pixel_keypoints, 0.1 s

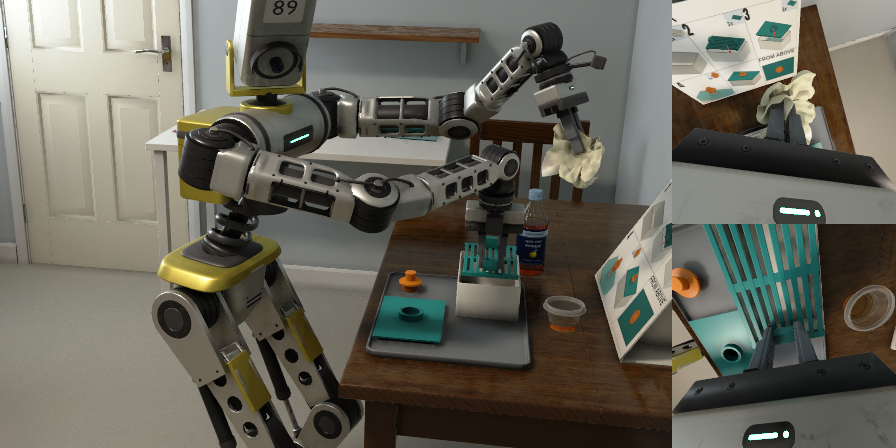R 310 75 1715, 0 92 40, 99 7 -16, 27. L 454 -145 1595, 34 94 0, -64 24 -73, 3. Base. Camera 736, 1 -95 -32

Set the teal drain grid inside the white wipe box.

R657472500648554499657554501 L719293500737385499744381501 B500500500
